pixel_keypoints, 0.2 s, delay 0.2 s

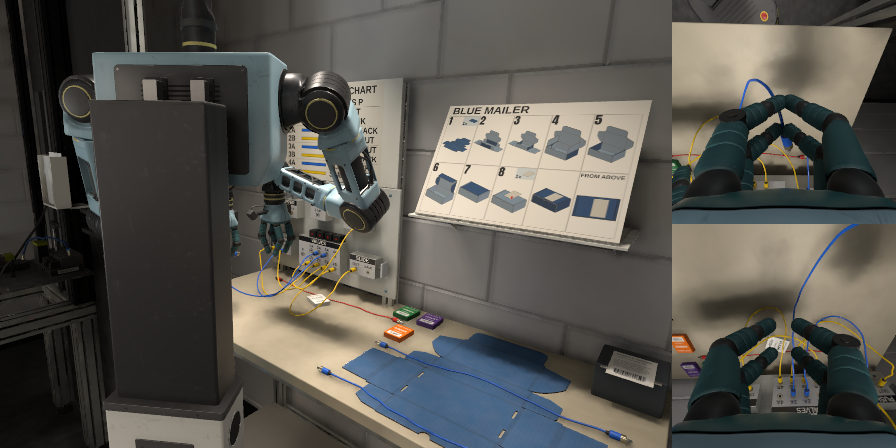R -169 70 1185, 1 97 25, -74 -16 66, 15, tips 19 -16 131, 19 15 131, -19 16 131, -19 -15 131. L -327 88 1214, -3 98 21, -77 -16 62, 0, tips 19 6 130, 19 -4 130, -19 -8 131, -19 6 130. Base. Camera 520, 2 -98 -21

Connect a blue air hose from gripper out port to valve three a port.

R439474500445537498436533503t500500500i500500500m500500500r500500500 L387483500386542500390544500t500488494i500519489m500523487r500478487 B475450466
